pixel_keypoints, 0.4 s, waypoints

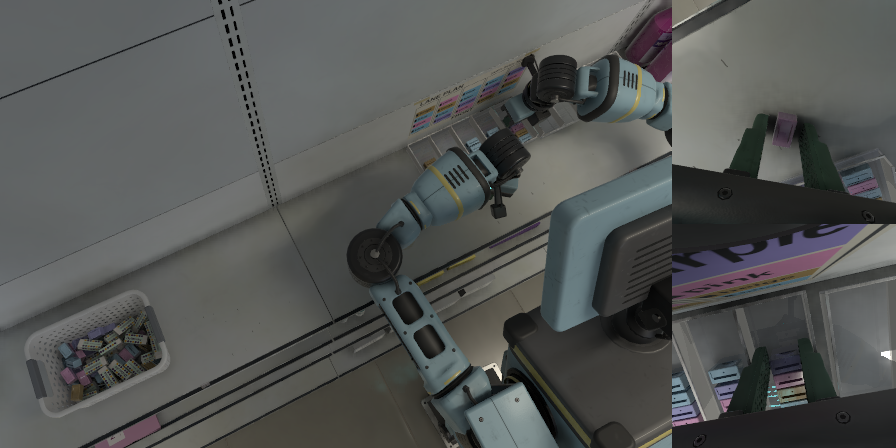R 405 -238 1274, -9 19 98, 89 -43 17, 28. L 304 -60 1215, -2 33 94, -98 -18 4, 31. Base. Camera 2136, 1 -34 -94

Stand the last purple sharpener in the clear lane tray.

R698311500664351499685336501 L653423500630455500645459500 B500500500
